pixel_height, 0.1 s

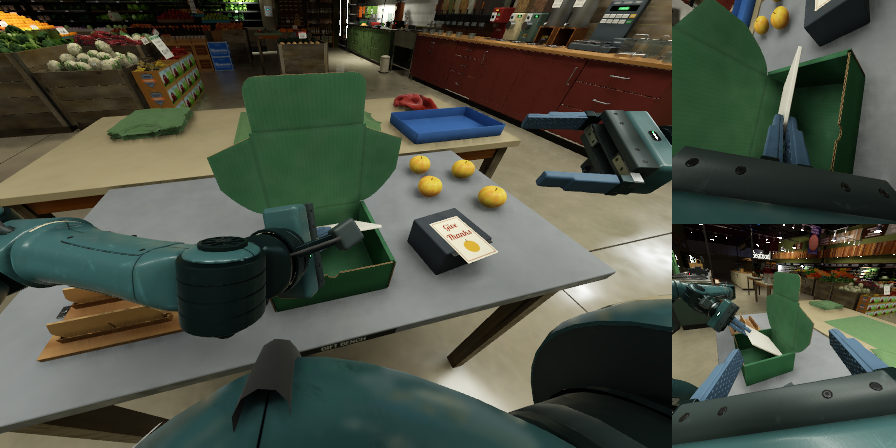R 296 141 311, -96 7 26, 23 -29 93, 110. L -19 269 258, 33 54 77, 14 78 -61, 4. Base. Head -13 43. Camera 416, 0 69 73, 100 0 0

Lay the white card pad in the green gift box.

R540147274 L323241125501499500499 B500500500
